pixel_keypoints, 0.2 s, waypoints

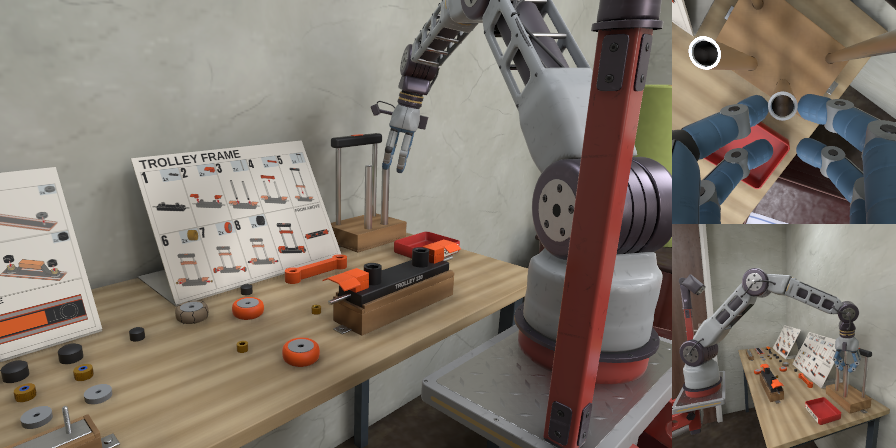R 147 -150 1296, -20 92 33, 22 -28 93, 19, tips 18 -18 145, 18 18 145, -18 17 145, -18 -17 145. Base. Camera 426, 0 -96 -28

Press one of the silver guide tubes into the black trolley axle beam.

R568347503556419499557413505t500496502i500503502m500504502r500495502
